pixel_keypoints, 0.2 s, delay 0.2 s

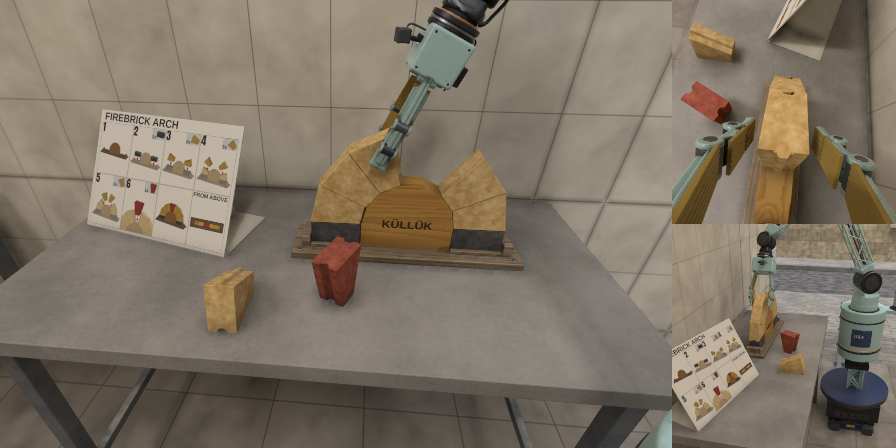R 95 -154 755, -43 74 52, 10 -53 84, 84. Camera 514, 0 -85 -53

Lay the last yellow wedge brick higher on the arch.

R541267448509367473522341468
